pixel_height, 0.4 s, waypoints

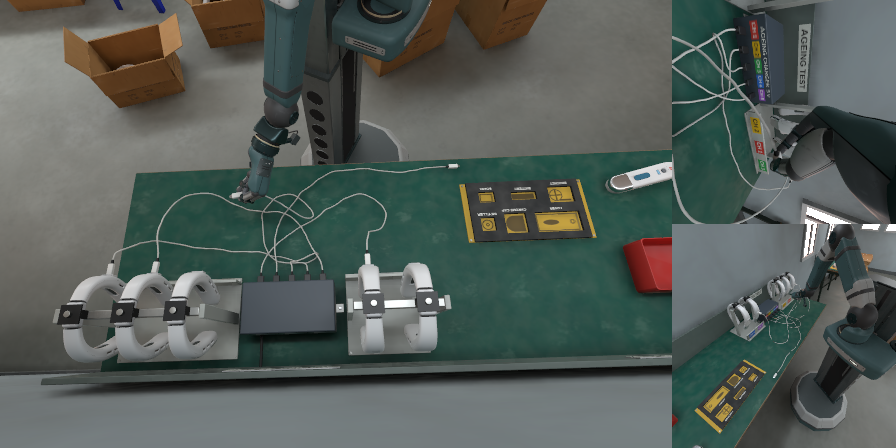R -263 786 359, -71 69 -10, 13 0 -99, 2, tips 13 34 124, 16 58 125, 7 45 64. Base. Camera 989, -3 94 33, 100 3 0

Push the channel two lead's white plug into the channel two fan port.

R241193203500500500498t501507498i501494498m500500499 B391491604
